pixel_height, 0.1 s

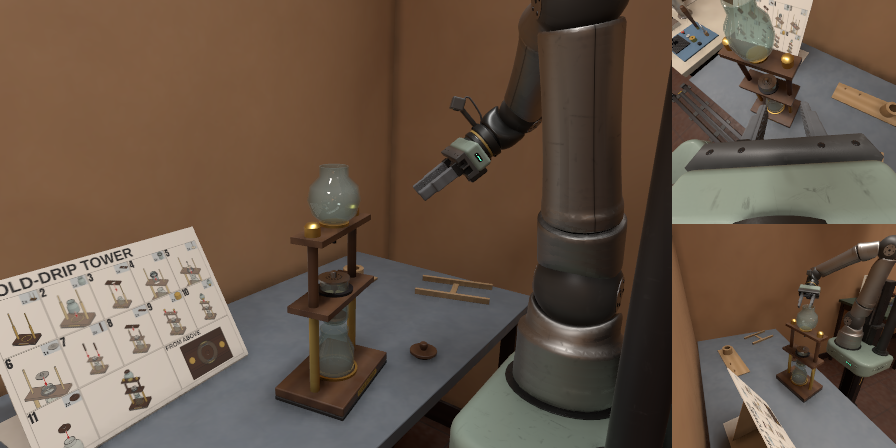R 165 182 897, -77 64 -2, -2 1 100, 47. Base. Camera 550, 0 27 96, 100 0 0

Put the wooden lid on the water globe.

R428214319501501499500 B500500500
